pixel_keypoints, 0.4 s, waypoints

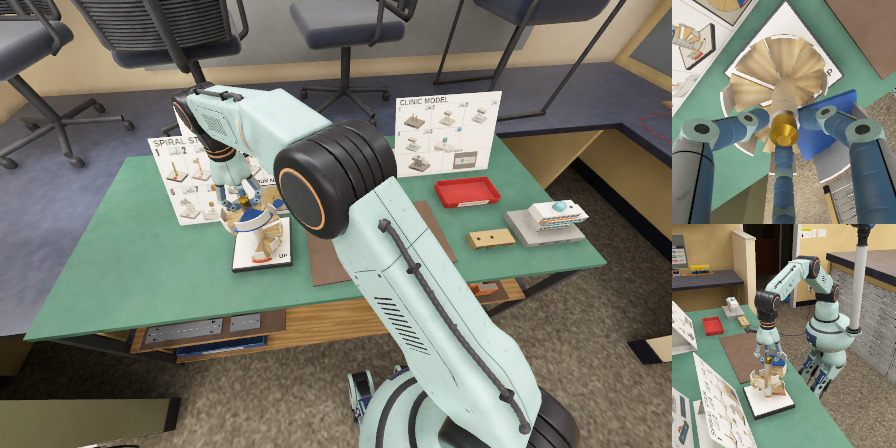R -247 -66 649, 0 59 81, 41 74 -54, 31, tips 0 -24 146, 21 12 146, -21 12 146. Base. Camera 726, 0 -58 -81

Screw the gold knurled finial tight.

R392410500406455495409470505t500507500i495497500m504498500 B500500500
